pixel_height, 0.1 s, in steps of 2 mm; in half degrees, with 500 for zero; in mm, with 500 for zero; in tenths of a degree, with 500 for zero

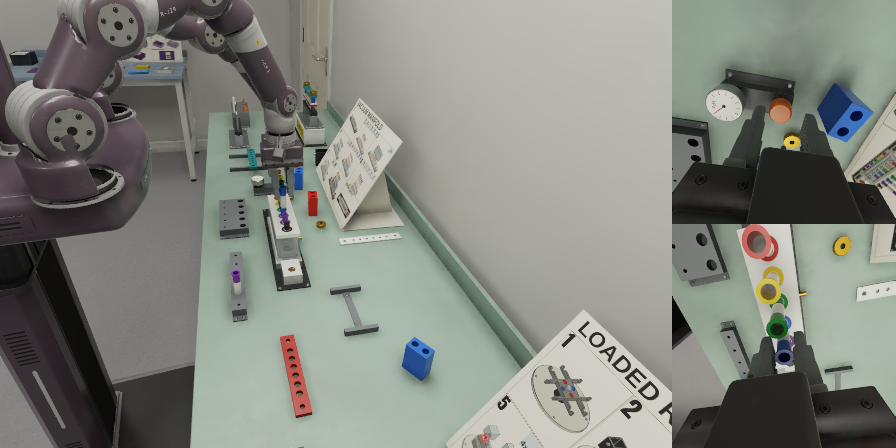R -112 468 896, 1 100 0, 97 -1 24, 23. L -166 567 1222, 0 100 0, 97 0 24, 42. Base. Camera 1436, 2 53 85, 100 -4 0

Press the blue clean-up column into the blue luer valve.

R282190484500500501517 L277170435
